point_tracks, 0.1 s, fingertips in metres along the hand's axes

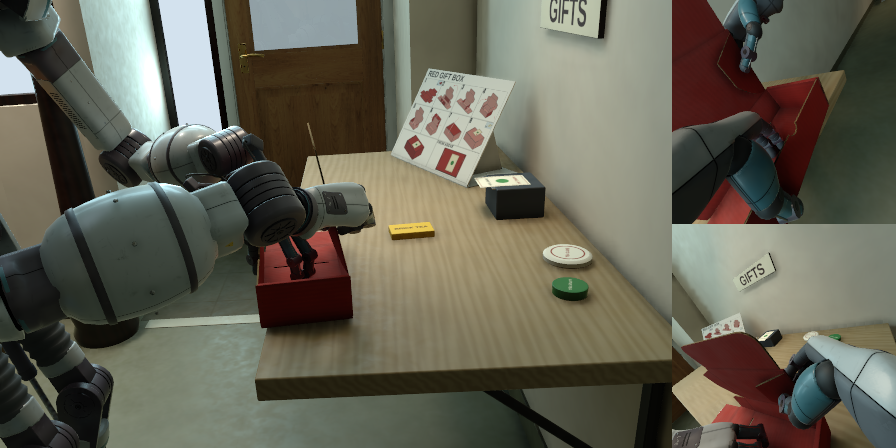R -11 -4 986, -13 27 95, 97 -16 18, 7, tips 19 50 148, 29 77 152, 6 78 152. L -113 92 1154, 7 92 37, -81 -16 56, 82, tips 23 -9 154, 31 -114 154, 5 -108 154. Base. Camera 517, -7 -93 -36
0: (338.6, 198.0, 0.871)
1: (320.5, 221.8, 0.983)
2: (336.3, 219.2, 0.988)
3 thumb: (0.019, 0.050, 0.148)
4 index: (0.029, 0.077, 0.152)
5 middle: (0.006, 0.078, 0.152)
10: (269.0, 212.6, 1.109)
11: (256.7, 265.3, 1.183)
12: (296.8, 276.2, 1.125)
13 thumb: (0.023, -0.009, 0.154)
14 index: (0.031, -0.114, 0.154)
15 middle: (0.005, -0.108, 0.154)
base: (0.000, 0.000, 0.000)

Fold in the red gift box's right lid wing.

0: (340.8, 206.7, 0.844)
1: (323.7, 229.9, 0.957)
2: (335.9, 227.9, 0.961)
3 thumb: (0.019, 0.052, 0.147)
4 index: (0.029, 0.074, 0.151)
5 middle: (0.006, 0.076, 0.152)
10: (272.6, 225.9, 1.116)
11: (258.6, 275.4, 1.189)
12: (292.0, 289.0, 1.142)
13 thumb: (0.016, -0.017, 0.152)
14 index: (0.031, -0.108, 0.154)
15 middle: (0.008, -0.107, 0.157)
